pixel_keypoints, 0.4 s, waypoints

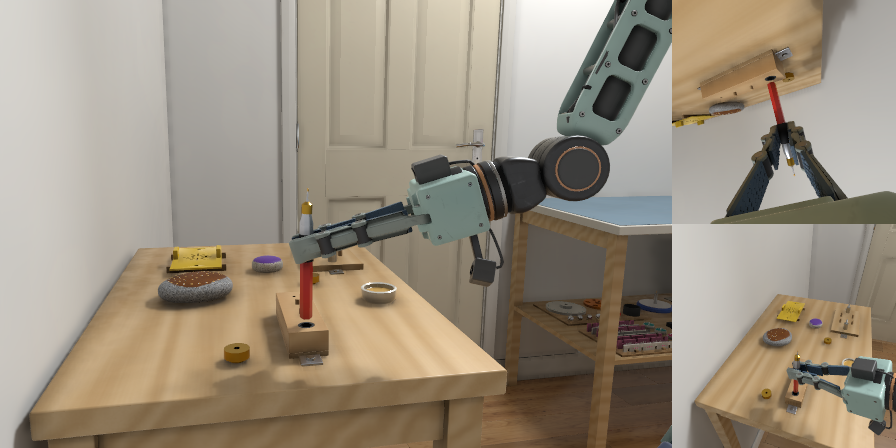R -27 23 594, -95 29 9, -4 19 -98, 14. Base. Camera 1091, 1 -98 -18

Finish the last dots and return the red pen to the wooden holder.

R579505505475549493473556517 B500500500
